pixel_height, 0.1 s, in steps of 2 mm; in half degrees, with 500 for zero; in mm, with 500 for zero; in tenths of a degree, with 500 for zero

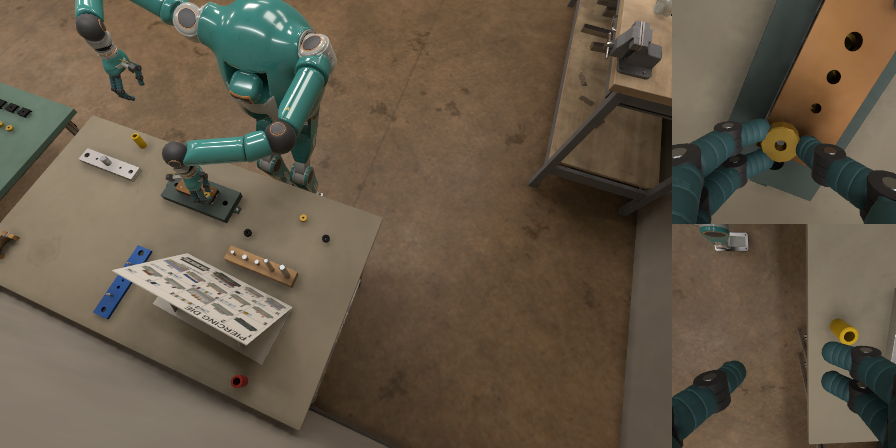R -737 915 931, -1 100 -1, -38 -1 -93, 53, tips 0 -36 145, 12 34 146, -12 34 146. L -475 1046 577, 0 100 0, 0 0 100, 15, tips 0 16 145, 12 -18 147, -12 -14 146. Base. Camera 1983, -2 92 40, 100 2 0

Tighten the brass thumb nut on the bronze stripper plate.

R134088534500500500501t500500500i500501500m500501500 L205193468500499500485t500474487i500524490m500518492 B500500500
